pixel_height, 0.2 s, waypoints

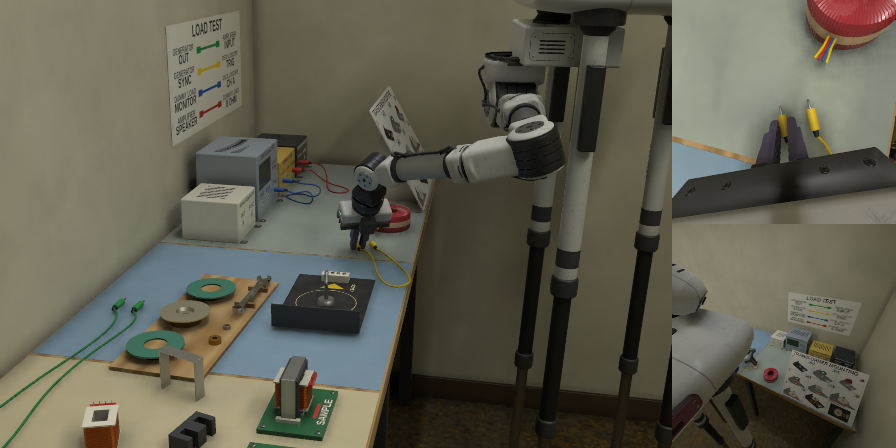R 59 625 1682, -11 88 45, 97 0 23, 11. Base. Camera 640, 0 33 95, 100 -1 0

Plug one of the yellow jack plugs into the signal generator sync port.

R357224055500487500489 B500499500
